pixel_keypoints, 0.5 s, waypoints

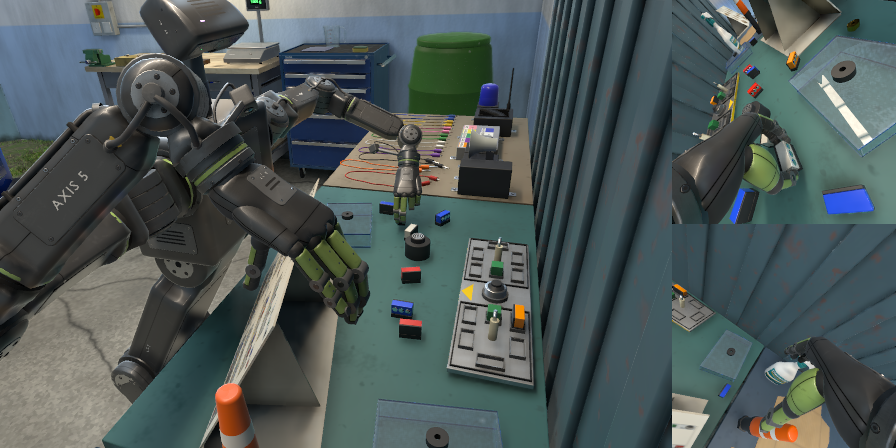R -34 66 478, 5 88 48, 95 11 -29, 96, tips 15 -12 123, 21 106 124, 4 106 125, -13 107 122, -28 104 102. L 188 -26 1339, 6 88 48, 19 -48 86, 39, tips 15 -19 124, 24 -73 125, 6 -73 125, -10 -40 58, -21 -40 52. Base. Camera 660, -5 -88 -48

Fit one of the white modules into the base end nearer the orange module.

R454435499416583499520608499 L572419424571475424573486430t501478495i499511498m500511497r500499499l500499499 B500500500
